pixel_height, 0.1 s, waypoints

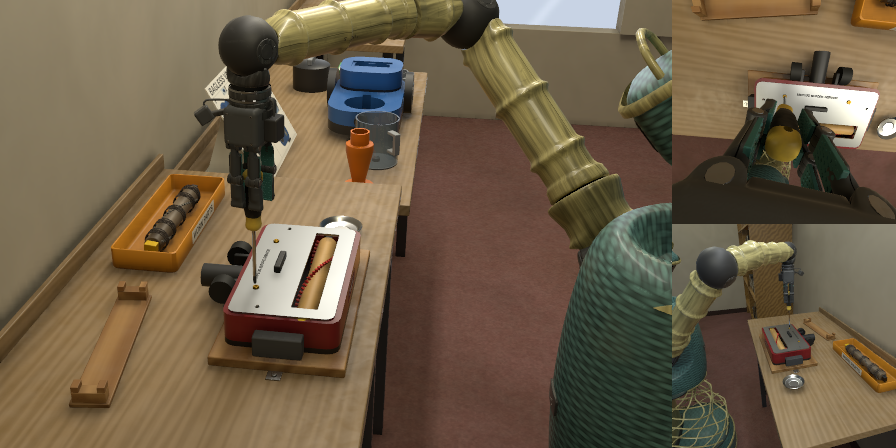R -121 535 1185, 0 100 0, 33 0 94, 31. Camera 744, 1 44 90, 100 -2 0

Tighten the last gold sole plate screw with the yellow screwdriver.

R252191210500452500491
